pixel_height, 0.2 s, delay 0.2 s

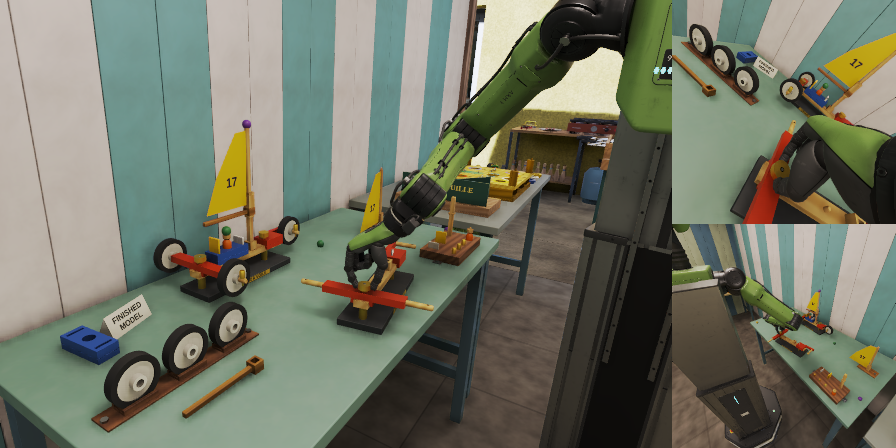R 71 395 834, 1 100 0, -92 1 38, 11, tips 13 28 124, 17 64 125, 7 45 63, -10 43 56. Base. Camera 493, 1 31 95, 100 -3 0

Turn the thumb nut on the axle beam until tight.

R364282098500504500489t507512497i500490497m500499500r500499500 B500500500
